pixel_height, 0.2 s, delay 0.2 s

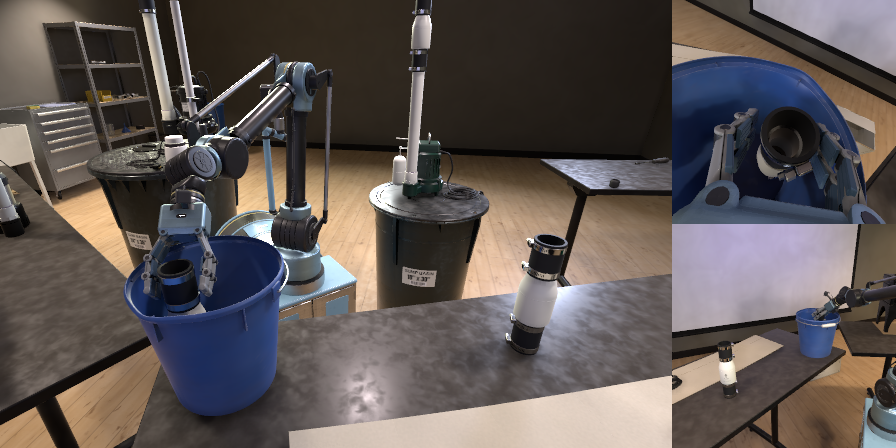R -288 368 546, 8 66 -75, -99 0 -10, 79. Camera 612, -1 41 91, 100 1 0

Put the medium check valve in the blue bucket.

R176244316500500500500
